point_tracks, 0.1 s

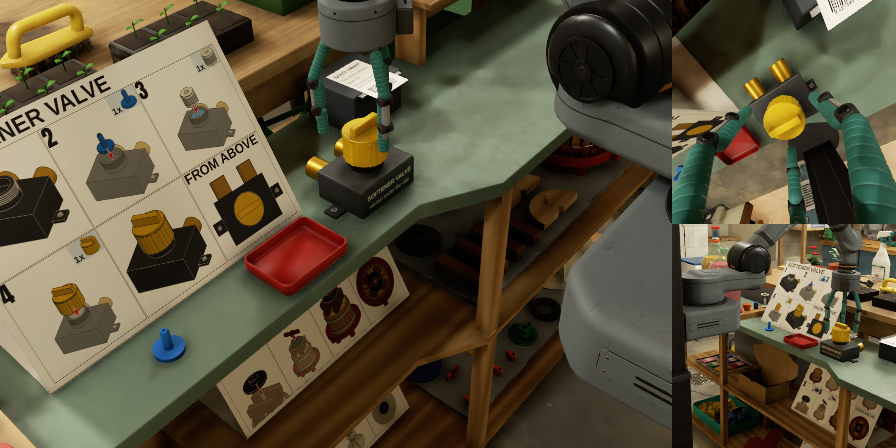R 39 -139 1098, 7 77 63, 53 -56 63, 98. Base. Camera 712, -6 -77 -64
0: (358.3, 47.7, 1.022)
1: (340.2, 146.0, 1.060)
2: (382.9, 105.8, 1.135)
base: (0.000, 0.000, 0.000)

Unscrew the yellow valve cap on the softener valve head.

0: (359.8, 57.2, 1.031)
1: (339.1, 153.4, 1.072)
2: (385.6, 114.3, 1.143)
